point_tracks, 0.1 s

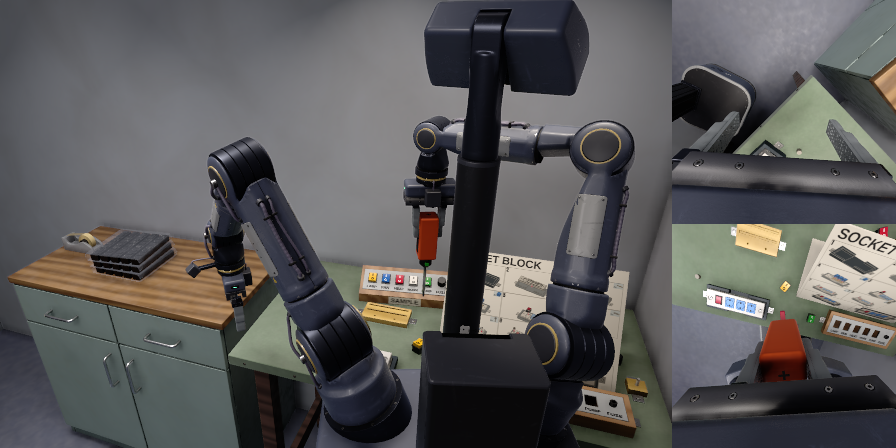R 209 16 1077, 2 90 43, 100 -2 -2, 42. L -245 219 1176, 3 90 43, -32 -40 86, 110. Base. Camera 877, -3 -90 -43
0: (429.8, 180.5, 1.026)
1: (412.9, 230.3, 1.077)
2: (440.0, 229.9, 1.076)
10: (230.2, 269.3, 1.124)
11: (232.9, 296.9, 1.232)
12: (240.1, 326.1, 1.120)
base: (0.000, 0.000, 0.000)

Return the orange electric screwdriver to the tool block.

0: (446.6, 159.0, 1.012)
1: (431.0, 210.4, 1.064)
2: (454.0, 210.0, 1.063)
10: (230.2, 269.3, 1.124)
11: (232.8, 296.9, 1.232)
12: (240.1, 326.1, 1.120)
